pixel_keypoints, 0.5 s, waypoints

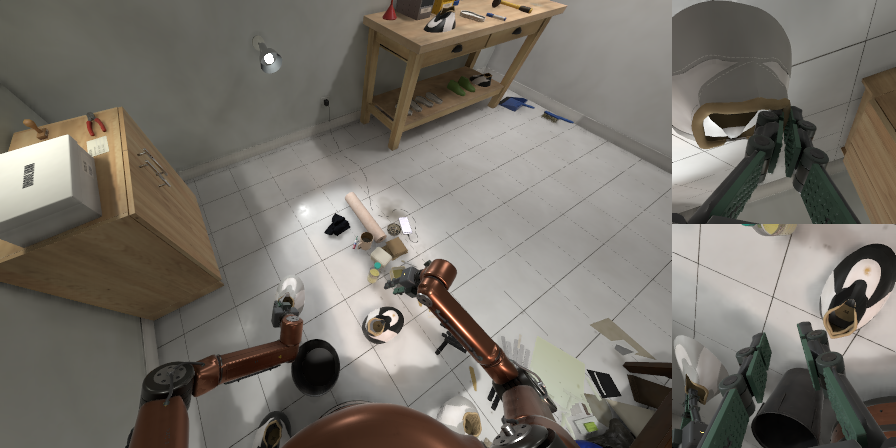R 227 257 897, -31 40 86, 85 52 7, 32. L -265 369 1027, -42 0 91, -90 -13 -41, 4. Head -17 57. Camera 1280, 0 -54 -84

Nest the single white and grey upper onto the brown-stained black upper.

R573587500550589500561599500 L490629508487609519489611512 E501500
